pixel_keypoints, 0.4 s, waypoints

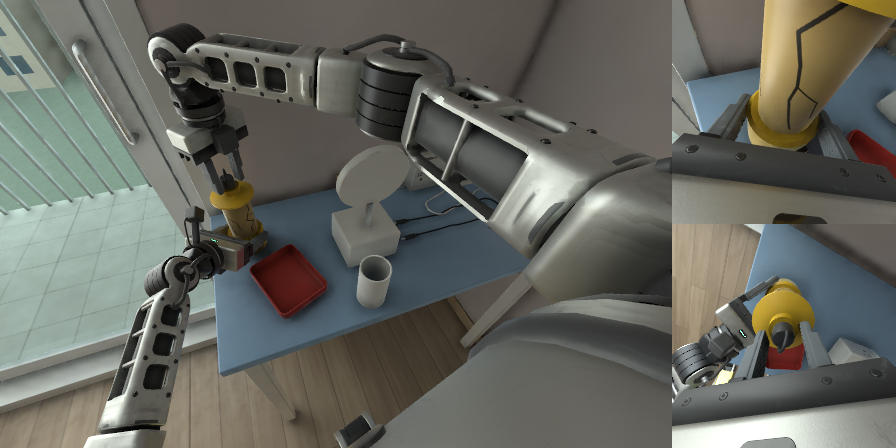R -203 -82 519, 0 68 73, 55 -61 57, 40. L -205 19 628, 27 -33 91, 96 21 -20, 78. Base. Head -30 47. Camera 516, 0 -68 -74

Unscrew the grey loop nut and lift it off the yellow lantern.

R370342499375438521408429478 L374545498427517500393504497 B500500500
